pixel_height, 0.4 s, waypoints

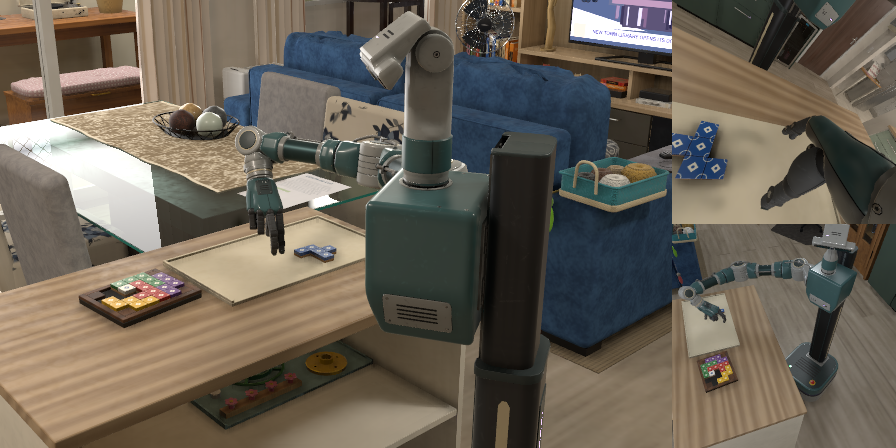R -144 716 1798, 1 100 0, 25 -1 -97, 95, tips 15 -8 124, 24 102 126, 6 102 125, -10 40 66, -22 39 60. Base. Camera 788, 0 35 94, 100 0 0

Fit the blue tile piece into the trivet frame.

R313237056500459501499t500501500i500500500m500500500r500500500l500500500 B500500500
